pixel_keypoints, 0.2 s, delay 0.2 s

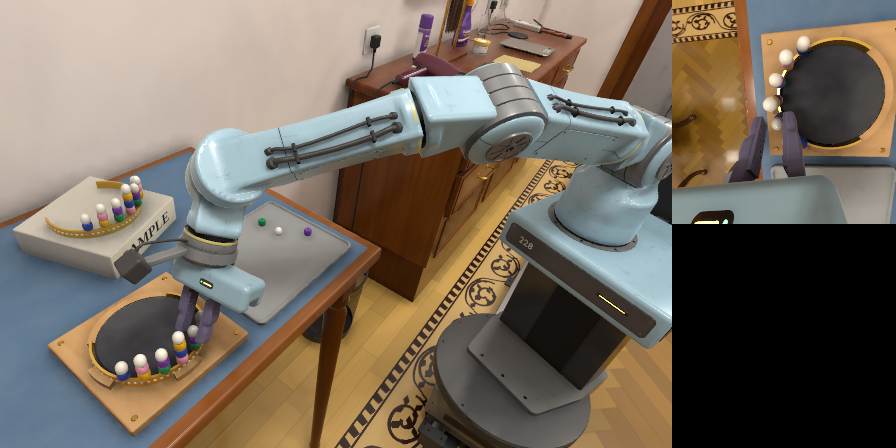R -182 121 526, -31 93 20, -88 -36 31, 20. Camera 1289, 10 -78 -61

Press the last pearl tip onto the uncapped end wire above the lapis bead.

R384466521374611516348592514
